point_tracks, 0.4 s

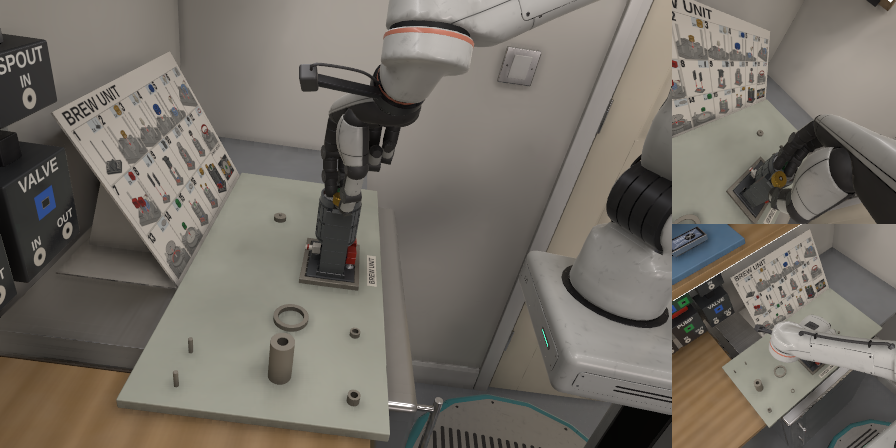R 11 -45 699, -13 83 54, -20 -55 81, 27, tips 21 43 177, 34 90 178, 9 90 177, -14 57 94, -30 55 84. Base. Camera 1342, 12 -85 -51
0: (354.2, 116.0, 0.634)
1: (345.5, 200.9, 0.680)
2: (338.8, 185.2, 0.718)
3: (0.021, 0.043, 0.177)
4: (0.034, 0.090, 0.178)
5: (0.009, 0.090, 0.177)
6: (-0.014, 0.057, 0.094)
7: (-0.030, 0.055, 0.084)
base: (0.000, 0.000, 0.000)

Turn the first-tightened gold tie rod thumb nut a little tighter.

0: (372.2, 84.4, 0.617)
1: (365.1, 173.9, 0.663)
2: (352.3, 159.6, 0.699)
5: (0.009, 0.091, 0.177)
7: (-0.029, 0.056, 0.085)
